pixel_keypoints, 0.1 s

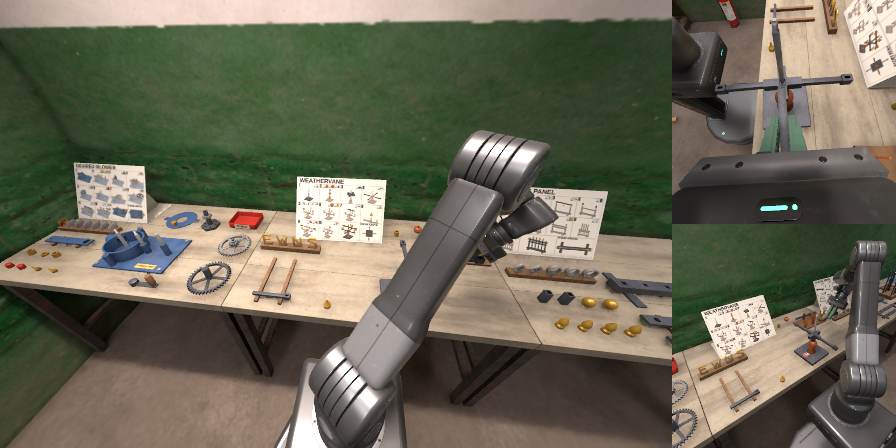R 368 105 694, -67 56 48, 6 -61 79, 12. Base. Head 7 38. Camera 736, 0 -79 -61

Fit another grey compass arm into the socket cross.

R650535540614567545611560531 E499500
